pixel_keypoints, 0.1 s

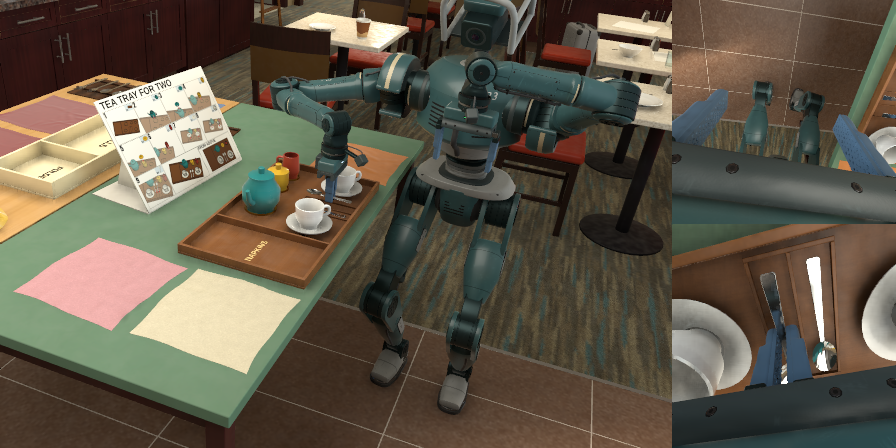R -15 -75 1699, -8 86 50, -34 45 -83, 7. L 285 -145 1420, -8 87 49, -90 -28 34, 110. Base. Camera 810, 8 -87 -49

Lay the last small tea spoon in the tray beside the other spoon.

R497401502494459500492463504 B500500500
